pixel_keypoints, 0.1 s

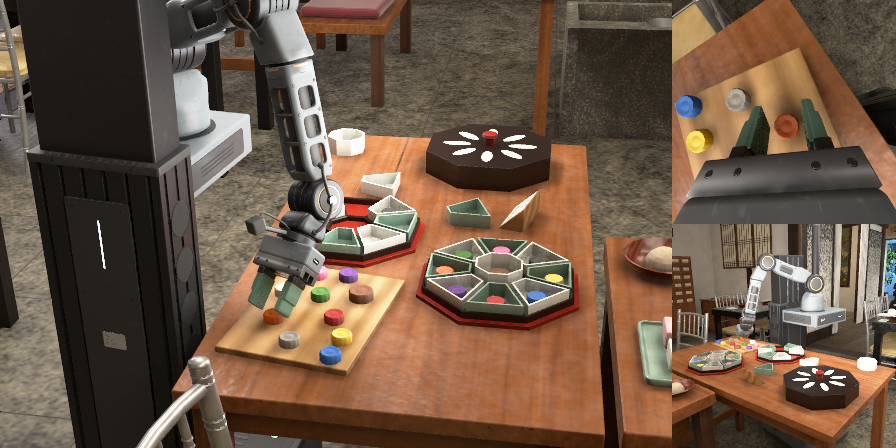R -105 127 1595, -38 90 -23, -83 -22 51, 42. Base. Camera 834, -2 -91 -42

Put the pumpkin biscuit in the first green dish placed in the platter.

R463517501449625502420611500 B500500500
